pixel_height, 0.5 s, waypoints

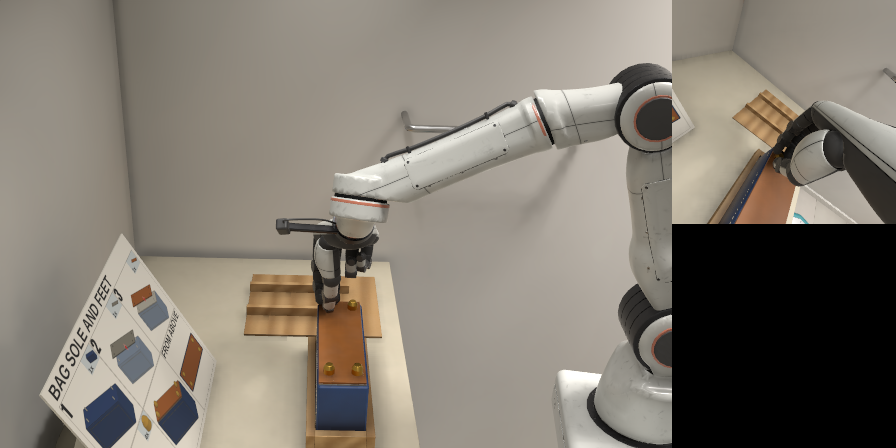R 13 722 1154, -2 100 0, -11 0 99, 3, tips 21 54 176, 33 79 177, 8 79 177, -14 57 88, -30 56 80. Base. Camera 862, 2 45 89, 100 -4 0

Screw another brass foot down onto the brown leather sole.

R325298138499611499497t501502500i500499500m501500500r499501498l500501498 B500500500
